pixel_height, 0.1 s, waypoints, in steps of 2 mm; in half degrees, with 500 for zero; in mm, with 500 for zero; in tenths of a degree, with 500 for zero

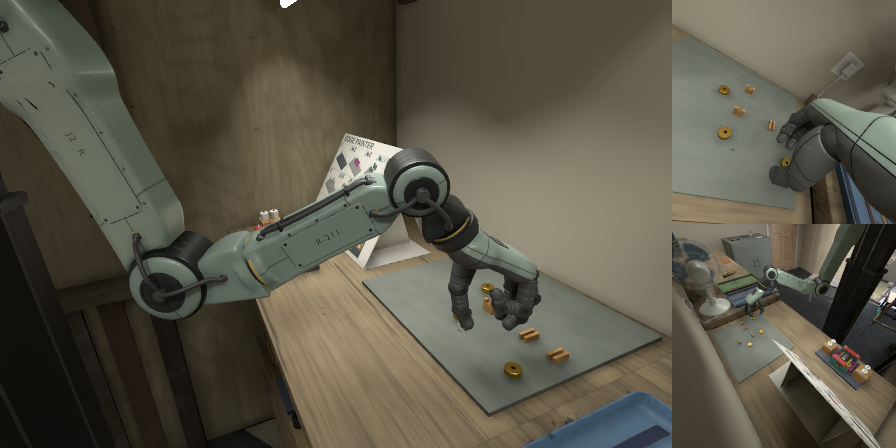R 207 360 491, -1 100 1, 99 1 12, 41, tips 19 26 148, 31 86 150, 8 86 150, -13 49 79. Base. Camera 1277, -2 37 93, 100 7 0

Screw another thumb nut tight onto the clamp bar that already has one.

R515346446499505499501t500500500i500500500m500500500r500500499
